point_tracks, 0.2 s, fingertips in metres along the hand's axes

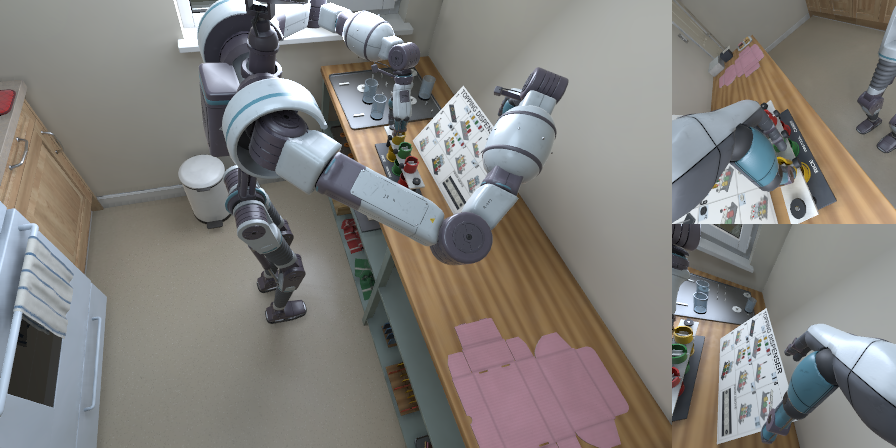R 520 -306 1200, -6 56 82, 34 -77 55, 119, tips 21 -14 152, 30 130 154, 6 130 155. L 218 -368 1448, -8 41 91, -21 -90 39, 17, tips 22 -32 153, 23 -84 155, 9 -55 93. Base. Camera 2012, 7 -56 -83
0: (518.7, 92.9, 1.101)
1: (499.0, 139.6, 1.162)
2: (503.3, 111.7, 1.238)
3 thumb: (0.021, -0.014, 0.152)
4 index: (0.030, 0.130, 0.154)
5 middle: (0.006, 0.130, 0.155)
10: (399.9, 103.7, 1.339)
11: (391.3, 121.7, 1.455)
12: (393.9, 129.6, 1.441)
13 thumb: (0.022, -0.032, 0.153)
14 index: (0.023, -0.084, 0.155)
15 middle: (0.009, -0.055, 0.093)
base: (0.000, 0.000, 0.000)

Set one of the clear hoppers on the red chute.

0: (518.8, 92.7, 1.101)
1: (499.1, 139.4, 1.161)
2: (503.4, 111.5, 1.238)
10: (400.2, 102.9, 1.336)
11: (391.5, 121.0, 1.453)
12: (394.2, 128.9, 1.438)
